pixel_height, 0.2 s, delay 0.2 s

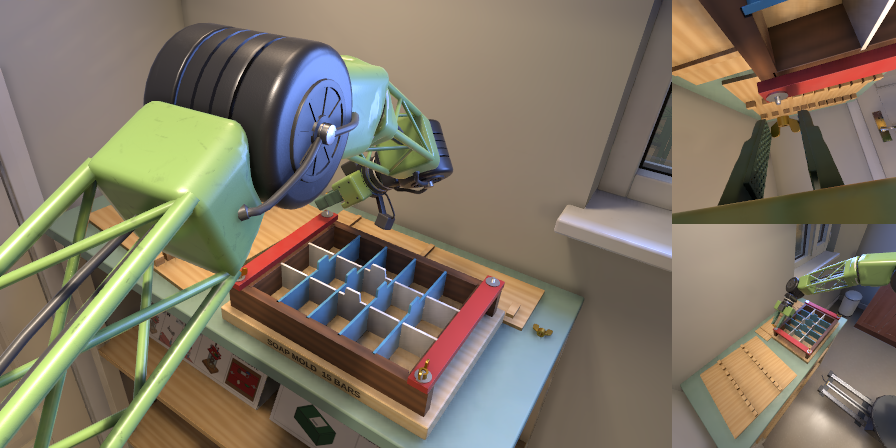R -8 511 857, -62 64 45, -60 -1 -80, 31. Base. Camera 632, 1 55 84, 100 -3 0

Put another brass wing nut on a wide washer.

R327204115500500498490 B500500500
